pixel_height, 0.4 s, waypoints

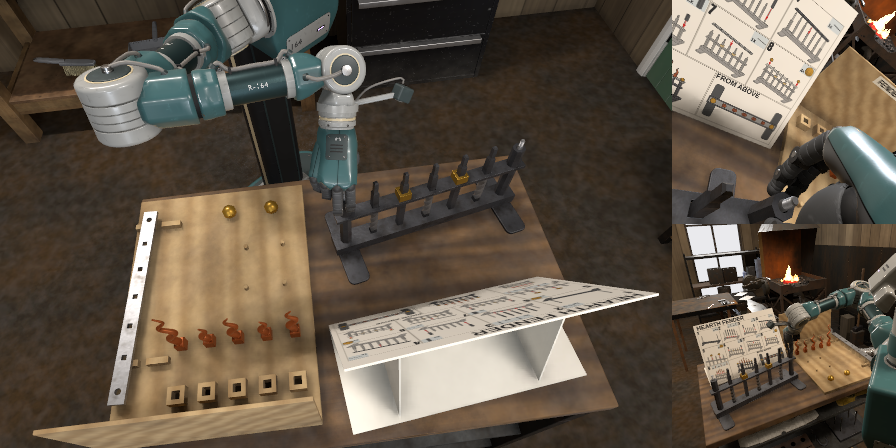R -8 652 457, -1 100 -1, -7 -1 -100, 16, tips 14 30 124, 24 61 125, 5 62 125, -10 43 56, -22 42 51. Base. Camera 823, -3 85 53, 100 4 0

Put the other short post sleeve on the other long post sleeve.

R339185211500498500507t500495500i500506500m500506500r500499500l500500500
